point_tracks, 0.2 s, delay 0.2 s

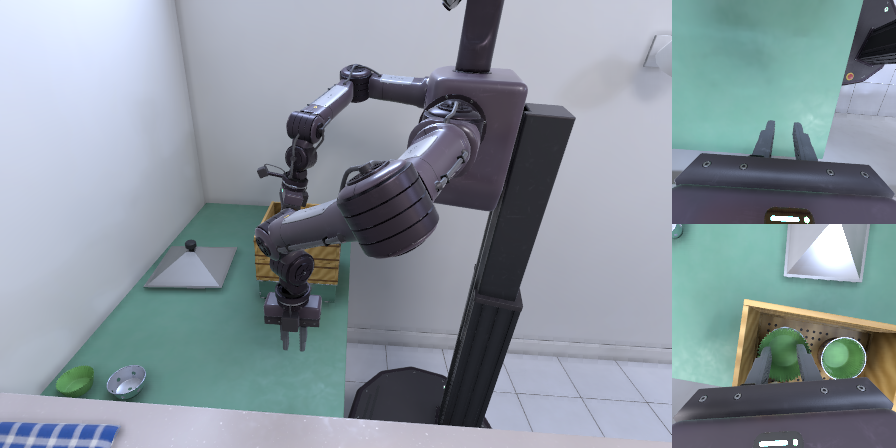R -151 7 1039, -30 87 40, -20 -47 86, 35. L -90 259 801, -3 88 47, 100 6 -4, 25. Base. Camera 715, 3 -88 -47
0: (291.9, 186.8, 0.991)
1: (282.0, 230.3, 1.016)
2: (280.6, 221.0, 1.063)
10: (292.1, 299.3, 0.744)
11: (303.7, 343.4, 0.800)
12: (283.0, 341.9, 0.802)
base: (0.000, 0.000, 0.000)

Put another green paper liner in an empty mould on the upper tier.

0: (292.5, 198.4, 1.008)
1: (282.8, 241.1, 1.032)
2: (281.3, 231.0, 1.081)
10: (292.2, 299.5, 0.744)
11: (303.8, 343.6, 0.800)
12: (283.1, 342.2, 0.801)
